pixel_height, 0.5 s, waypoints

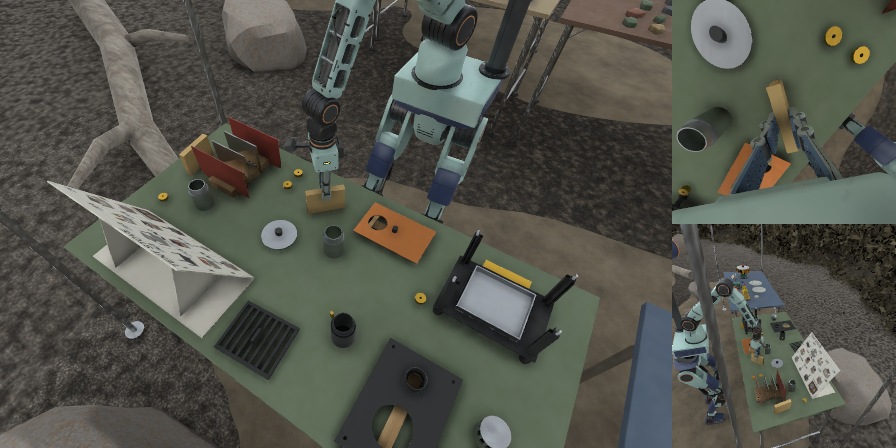R -33 784 712, 1 100 0, -22 0 98, 20. Base. Camera 866, 0 80 60, 100 0 0

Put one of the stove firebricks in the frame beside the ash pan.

R329184112499501500490 B499500500
